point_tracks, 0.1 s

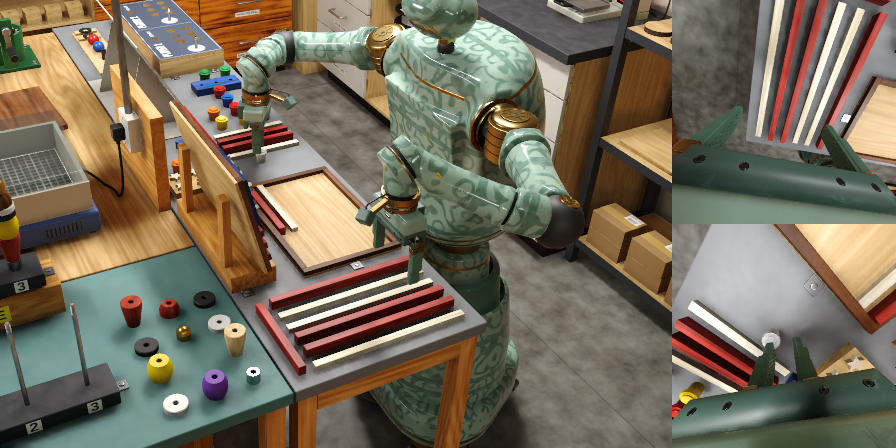R -191 -193 2089, -3 82 57, -11 56 -82, 25. L 110 64 1563, -2 81 58, -47 -52 71, 110. Base. Camera 1101, 3 -82 -57
0: (256.0, 100.4, 2.020)
1: (258.9, 140.1, 2.107)
2: (255.5, 149.0, 2.070)
10: (398.7, 204.1, 1.493)
11: (376.7, 238.9, 1.609)
12: (413.5, 277.9, 1.517)
base: (0.000, 0.000, 0.000)

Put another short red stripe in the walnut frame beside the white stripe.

0: (253.8, 94.6, 2.050)
1: (255.1, 133.8, 2.136)
2: (254.7, 142.7, 2.100)
10: (398.7, 204.2, 1.493)
11: (376.7, 239.1, 1.609)
12: (413.5, 278.1, 1.517)
